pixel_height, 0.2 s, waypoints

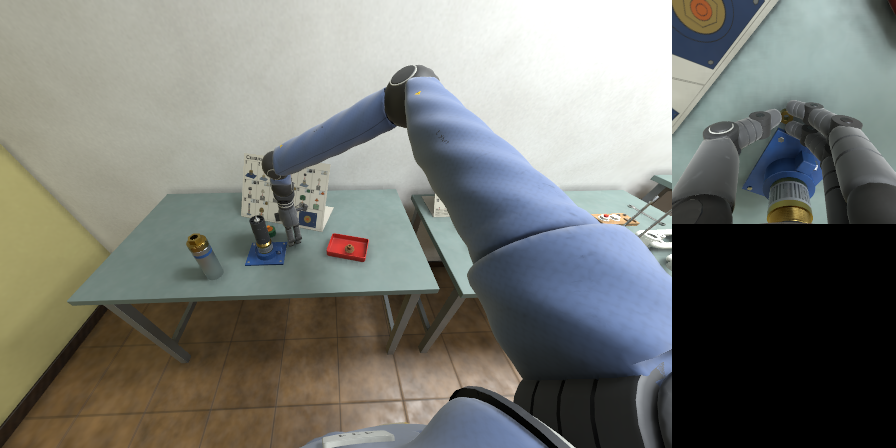R -188 684 680, 0 100 0, 46 0 -89, 5, tips 0 -15 176, 15 12 177, -15 13 178. Base. Head -16 41. Camera 706, 0 66 75, 100 0 0

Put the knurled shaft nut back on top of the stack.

R291238022500500500495t500507497i500497499m500493498 B500500500 E501500
